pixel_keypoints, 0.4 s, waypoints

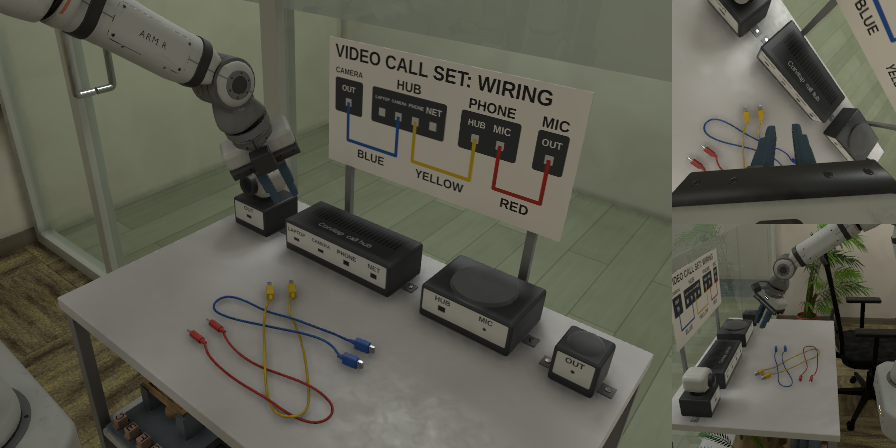R -87 -54 998, 32 65 69, 92 -40 -4, 20. Base. Camera 668, 1 -86 -50

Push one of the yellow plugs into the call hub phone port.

R420454552438532549459517548 B500500500
